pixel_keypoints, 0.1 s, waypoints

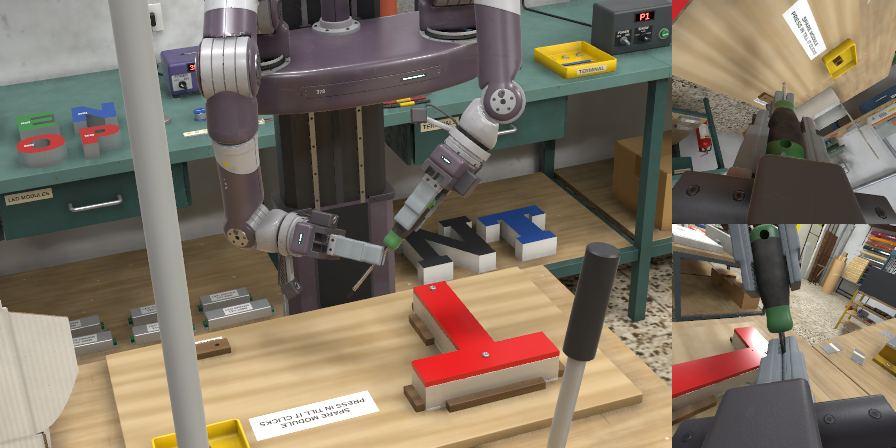R 61 47 1594, 91 21 -36, -36 -5 -93, 5. L 112 -7 1578, -60 78 19, -35 -4 -93, 32. Base. Camera 1854, -5 -89 -46

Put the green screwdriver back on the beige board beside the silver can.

R469518500540545498536544501 L622398500572490510575492491 B500500500
